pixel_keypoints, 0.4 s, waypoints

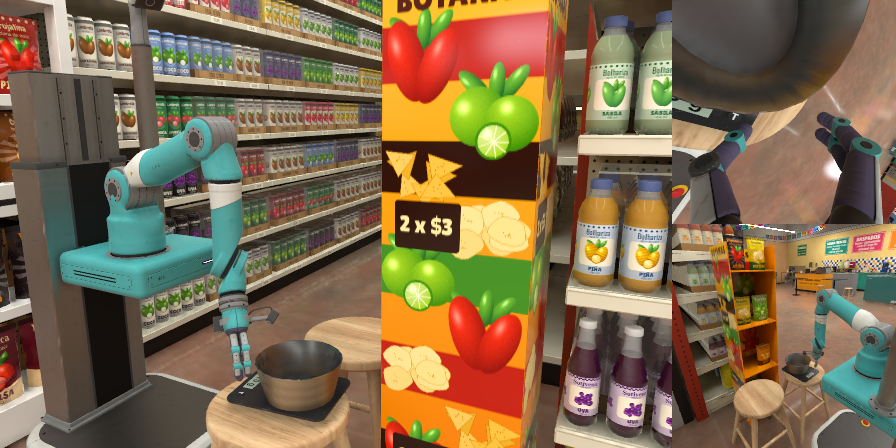R -188 295 1007, 17 93 -33, 24 -36 -90, 65, tips 0 -40 122, 10 39 123, -10 39 123. Camera 1020, -1 -98 -20

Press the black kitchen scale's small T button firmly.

R399641501403733503407728498t500500500i500500500m500500500
